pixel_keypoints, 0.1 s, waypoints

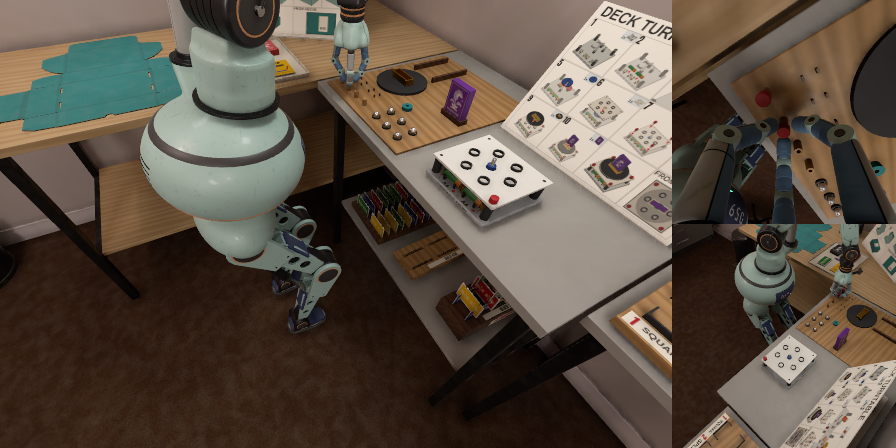R 38 -409 908, -1 64 77, 85 41 -33, 18, tips 0 -16 146, 16 9 147, -15 8 147. Base. Camera 1278, 2 -64 -77

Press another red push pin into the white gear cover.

R515212500508280498517284501t500501500i494497500m502499499 B500500500
